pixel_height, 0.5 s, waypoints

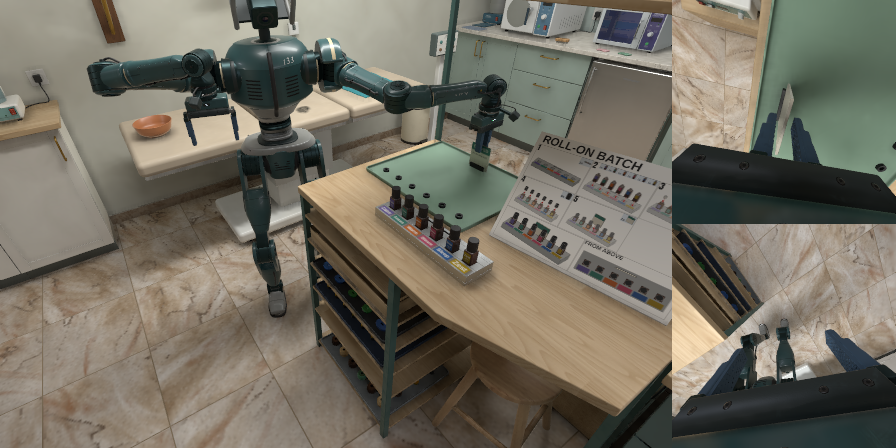R -370 454 1048, 0 100 0, -97 0 -22, 110. L 480 599 1221, 0 100 0, -84 0 -54, 22. Base. Camera 685, -2 60 80, 100 4 0

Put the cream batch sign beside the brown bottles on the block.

R215137232 L481146087500500500478
